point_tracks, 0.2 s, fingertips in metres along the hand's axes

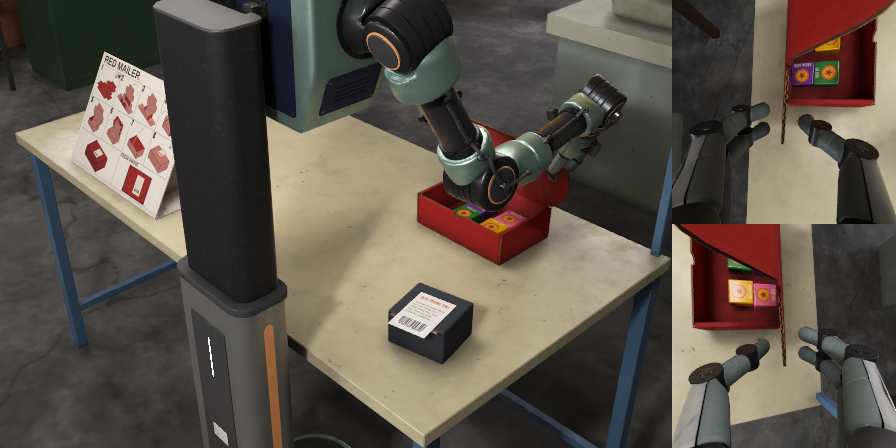R 462 -113 1777, -7 48 88, 72 -58 38, 30, tips 0 -24 145, 12 23 147, -12 23 147. L 256 -233 1982, 50 81 30, -72 58 -38, 29, tips 0 24 146, 12 -23 147, -12 -22 147. Base. Camera 1048, -3 -85 -52
0: (578.8, 134.8, 1.672)
1: (552.5, 174.8, 1.768)
2: (567.6, 161.2, 1.787)
3 thumb: (0.000, -0.024, 0.145)
4 index: (0.012, 0.023, 0.147)
5 middle: (-0.012, 0.023, 0.147)
10: (422.4, 75.7, 1.946)
11: (439.6, 126.8, 1.973)
12: (454.1, 115.2, 1.992)
13 thumb: (0.000, 0.024, 0.146)
14 index: (0.012, -0.023, 0.147)
15 middle: (-0.012, -0.022, 0.147)
base: (0.000, 0.000, 0.000)

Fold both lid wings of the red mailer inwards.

0: (578.9, 134.7, 1.672)
1: (553.9, 173.5, 1.770)
2: (566.2, 162.4, 1.785)
3 thumb: (0.000, -0.019, 0.145)
4 index: (0.012, 0.018, 0.147)
5 middle: (-0.012, 0.018, 0.147)
10: (422.4, 75.7, 1.946)
11: (441.1, 125.7, 1.975)
12: (452.7, 116.4, 1.990)
13 thumb: (0.000, 0.019, 0.146)
14 index: (0.012, -0.018, 0.147)
15 middle: (-0.012, -0.016, 0.147)
